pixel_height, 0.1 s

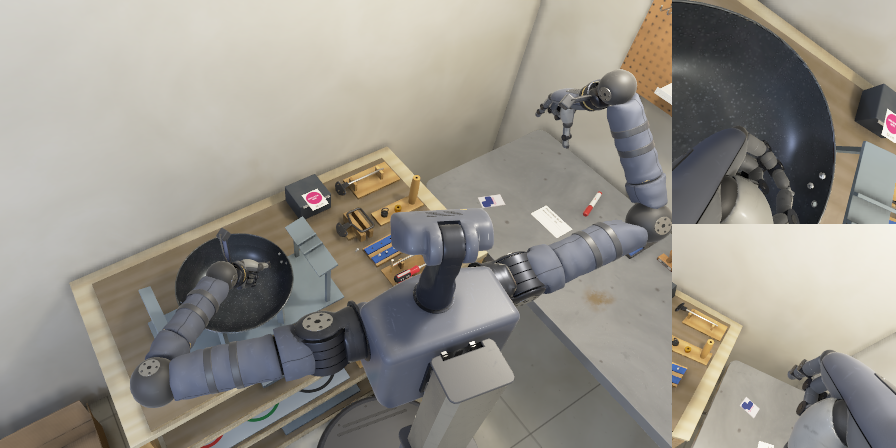R 550 917 1037, 0 100 0, -35 0 94, 72, tips 15 -12 123, 15 106 124, 6 44 74, -10 40 66, -21 39 59. L -166 1268 857, 77 46 44, 62 -69 -38, 0, tips 18 -37 106, 19 -53 108, 7 -44 66, -10 -42 59, -21 -41 54. Base. Camera 1478, 1 78 62, 100 -2 0

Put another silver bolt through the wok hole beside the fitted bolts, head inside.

R551126561500500500499t500500500i500500500m500500500r500500500l500500500 L274265197500499499500t500497498i501504498m500500499r500500499l500500500 B500500500
